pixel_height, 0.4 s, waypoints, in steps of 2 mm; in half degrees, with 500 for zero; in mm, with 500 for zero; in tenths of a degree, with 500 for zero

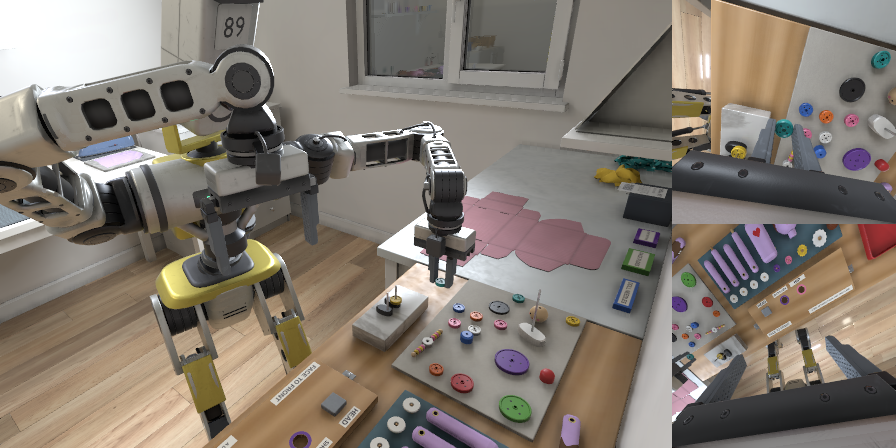R -100 263 463, 0 100 0, -85 0 -53, 110. L 192 509 731, 0 100 0, 77 0 -64, 24. Base. Camera 1369, -3 45 89, 100 6 0

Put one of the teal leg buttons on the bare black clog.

R269247553 L387281444500500501477 B500500500
